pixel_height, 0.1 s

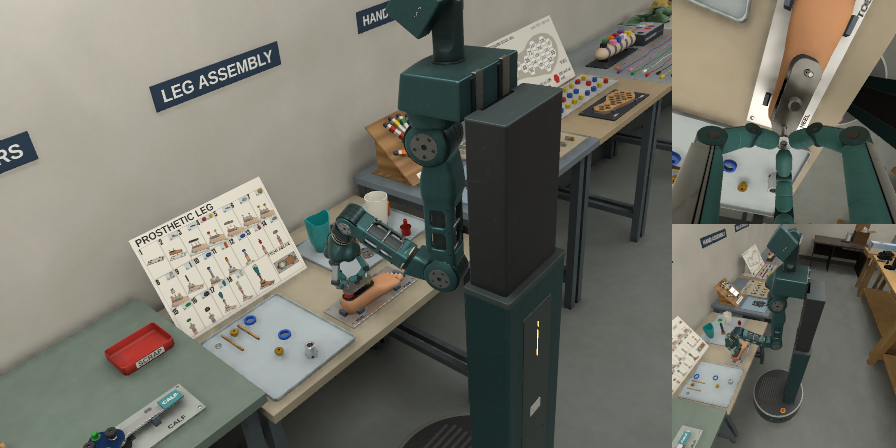R -109 1016 1424, -1 100 -2, 56 -1 -83, 14, tips 0 -15 136, 13 7 136, -14 8 136. Base. Camera 1119, -7 50 86, 99 14 0

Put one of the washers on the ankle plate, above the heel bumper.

R346284095500500500486t500502499i497498498m504498498 B500500500
